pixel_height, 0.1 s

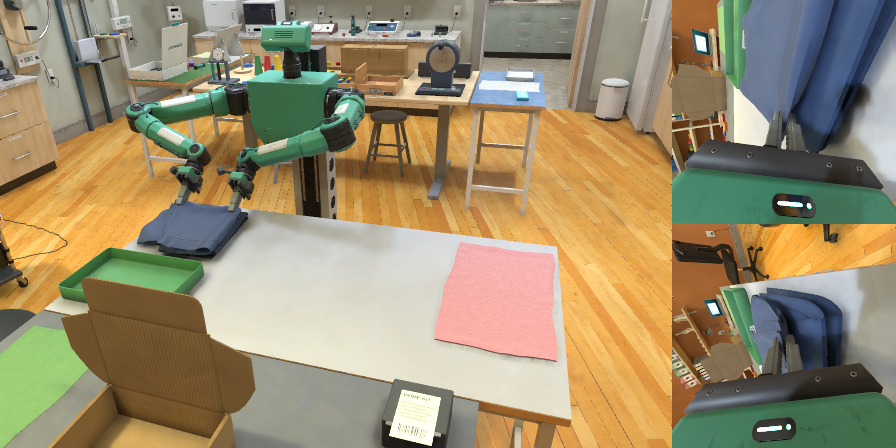R -578 793 1671, -22 56 -80, 16 83 54, 8. L -383 795 1611, -24 56 -80, 15 83 53, 7. Base. Camera 854, -2 47 88, 100 3 0

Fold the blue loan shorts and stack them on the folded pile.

R180202060500500500498 L232209057500500500499 B500500500
